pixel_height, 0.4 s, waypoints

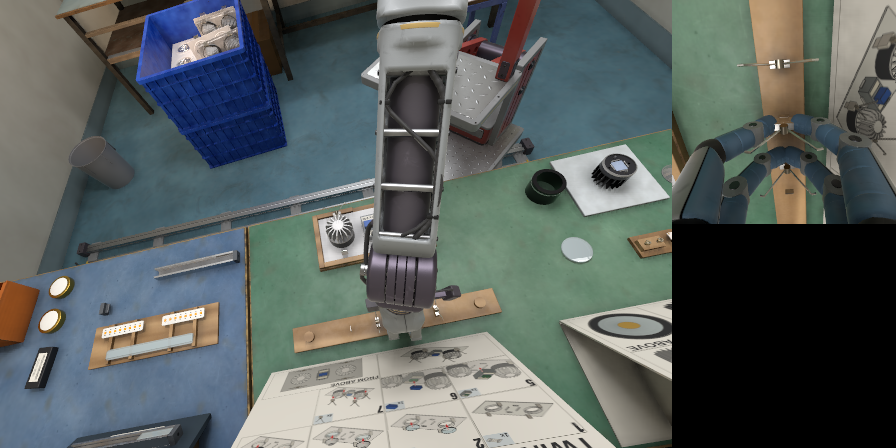R 15 617 126, 0 100 1, 12 1 -99, 12, tips 18 -13 145, 18 14 145, -18 6 146, -18 -3 146. Base. Camera 655, -15 87 47, 99 17 0

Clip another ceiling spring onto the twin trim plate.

R398300099500510500488t500531482i500458470m500458466r500542465 B500500500
